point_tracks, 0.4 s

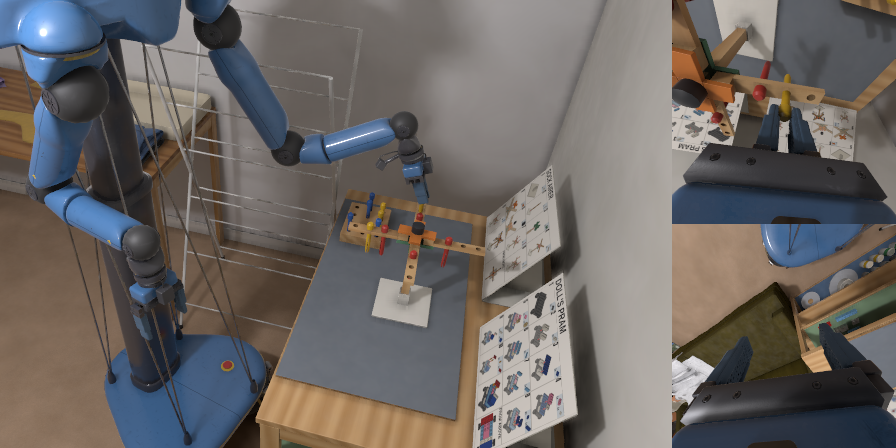R -400 223 1327, 4 83 56, 58 -48 66, 94. L 245 -76 1597, 30 81 51, 22 -58 79, 18. Base. Camera 2004, 7 -78 -63
0: (151.7, 279.2, 1.259)
1: (143.6, 333.8, 1.289)
2: (181.8, 304.9, 1.364)
10: (412.2, 158.9, 1.536)
11: (422.9, 192.3, 1.611)
12: (421.6, 199.5, 1.582)
base: (0.000, 0.000, 0.000)

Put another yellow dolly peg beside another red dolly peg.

0: (152.8, 279.2, 1.259)
1: (144.5, 333.7, 1.289)
2: (182.7, 305.0, 1.364)
10: (410.5, 170.9, 1.559)
11: (420.3, 205.0, 1.628)
12: (419.6, 208.9, 1.612)
